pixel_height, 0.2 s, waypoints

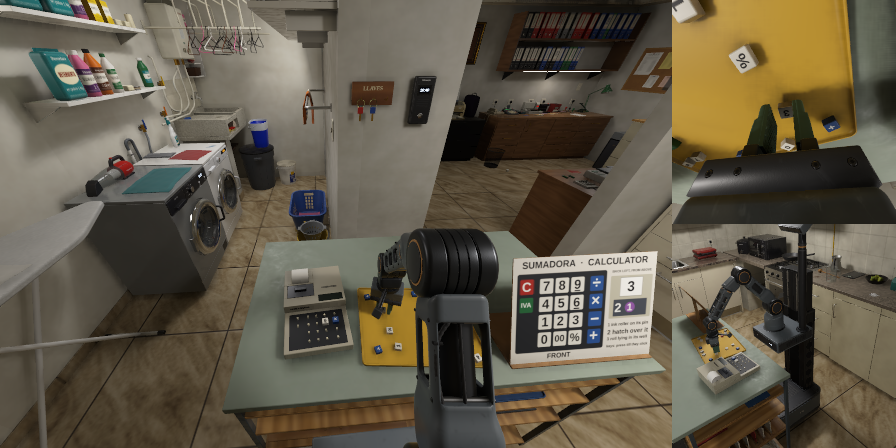R 158 664 478, 0 100 -1, -96 1 27, 23. Base. Camera 702, 0 57 82, 100 0 0

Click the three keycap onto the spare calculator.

R382307032 B500500501
